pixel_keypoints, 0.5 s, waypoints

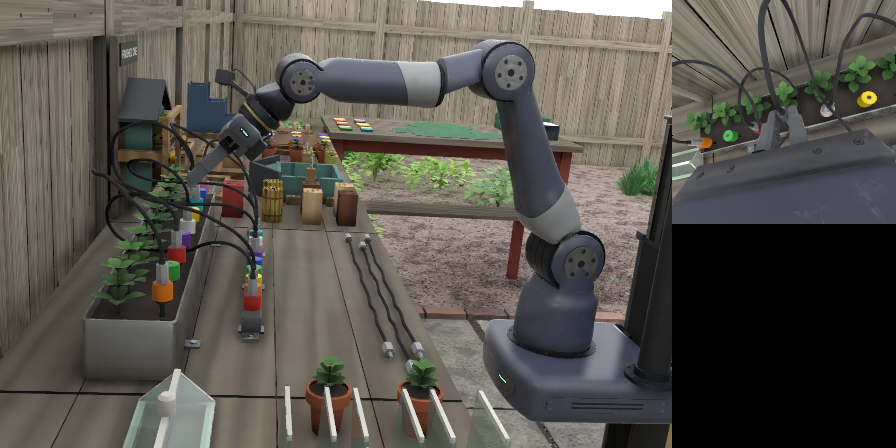R -223 -82 1201, -74 67 10, -9 -24 97, 15. Base. Camera 472, 7 -96 -26

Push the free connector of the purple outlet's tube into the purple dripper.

R406393510353469516354464503 B500500500
